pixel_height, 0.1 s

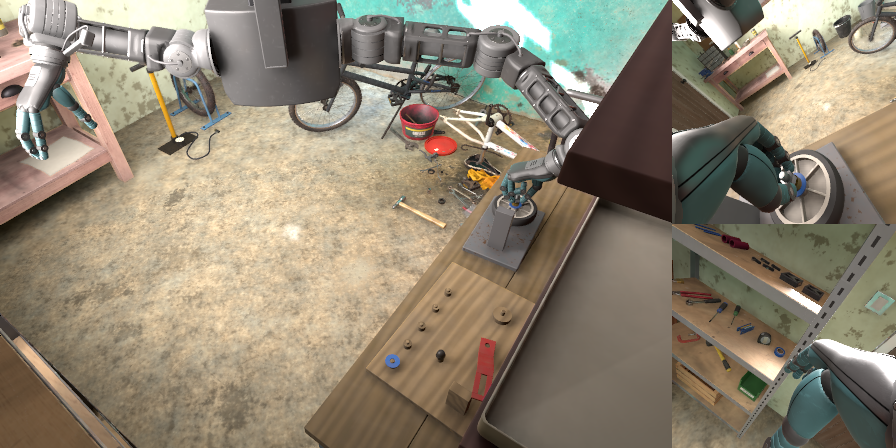R -562 479 757, 12 99 -8, -49 -1 -87, 96, tips 15 -12 123, 21 106 124, 4 106 125, -13 107 122. L 418 785 862, -1 100 0, 88 1 -47, 10, tips 15 -34 123, 23 -61 125, 6 -57 125, -10 -43 56. Base. Camera 882, -4 70 71, 100 6 0

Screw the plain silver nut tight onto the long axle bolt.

R066137403500500500500 L518196097501515499490t501491497i499506498m500503499r500500500 B500500500
